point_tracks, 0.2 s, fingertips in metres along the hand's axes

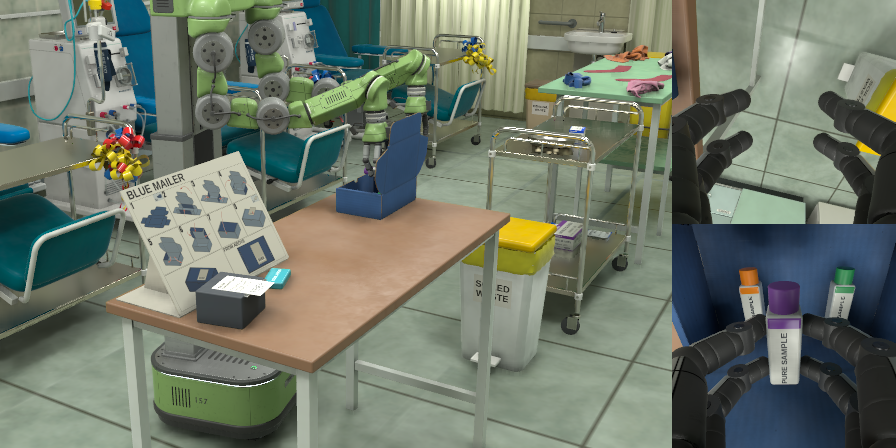R 130 -158 2588, 8 96 26, 50 -27 82, 19, tips 19 -17 147, 18 18 147, -18 17 146, -18 -17 146. L 266 -272 2849, 3 98 20, 34 -20 92, 49, tips 18 33 146, 18 -33 146, -18 -33 147, -18 33 146. Base. Camera 794, 0 -95 -32
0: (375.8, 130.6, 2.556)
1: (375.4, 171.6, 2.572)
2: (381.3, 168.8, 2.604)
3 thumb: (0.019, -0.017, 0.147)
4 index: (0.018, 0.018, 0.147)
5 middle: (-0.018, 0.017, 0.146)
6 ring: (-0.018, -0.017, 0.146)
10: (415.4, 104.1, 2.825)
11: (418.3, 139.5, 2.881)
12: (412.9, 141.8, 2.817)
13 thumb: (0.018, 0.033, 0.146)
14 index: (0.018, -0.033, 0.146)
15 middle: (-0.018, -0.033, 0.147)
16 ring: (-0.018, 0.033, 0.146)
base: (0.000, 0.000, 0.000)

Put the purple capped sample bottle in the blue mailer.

0: (378.7, 138.8, 2.577)
1: (379.7, 178.9, 2.599)
2: (383.3, 177.1, 2.619)
3 thumb: (0.019, -0.004, 0.141)
4 index: (0.018, -0.001, 0.139)
5 middle: (-0.018, 0.001, 0.140)
6 ring: (-0.018, -0.002, 0.140)
10: (415.4, 104.1, 2.825)
11: (418.3, 139.6, 2.881)
12: (413.0, 141.9, 2.817)
